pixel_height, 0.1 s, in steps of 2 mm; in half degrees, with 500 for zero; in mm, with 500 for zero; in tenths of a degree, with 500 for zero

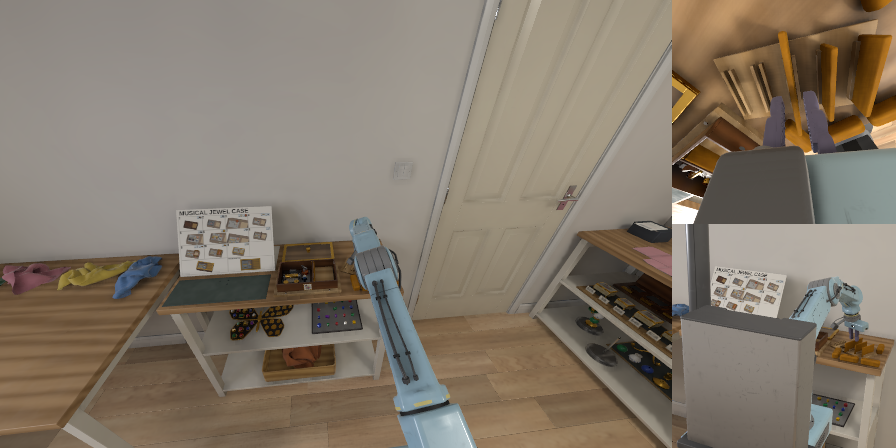R 115 669 792, 7 98 20, 93 0 -36, 20. Base. Camera 1536, 0 52 85, 100 0 0

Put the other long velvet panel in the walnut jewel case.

R360259429500500500500 B500500500
